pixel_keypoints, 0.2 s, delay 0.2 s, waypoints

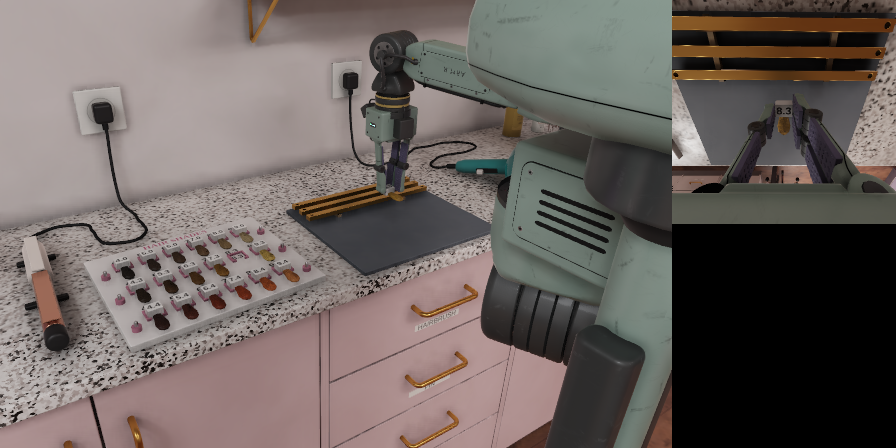R 103 -83 1060, 0 89 45, 85 -24 48, 21. Base. Camera 476, 1 -89 -45

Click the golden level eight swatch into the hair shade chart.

R510360445502457448515451445 B499500500
